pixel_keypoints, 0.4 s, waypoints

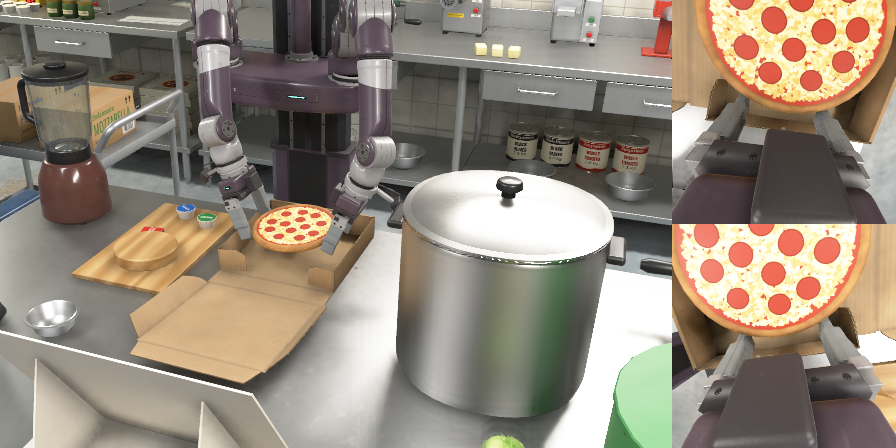R -179 -1 1667, 34 89 31, -35 42 -83, 94. L 2 27 1610, -35 77 53, 34 -43 84, 94. Base. Camera 1681, 1 -89 -45

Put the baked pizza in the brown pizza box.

R402446507431502508409535508 L518473511507521510491556510 B500500500
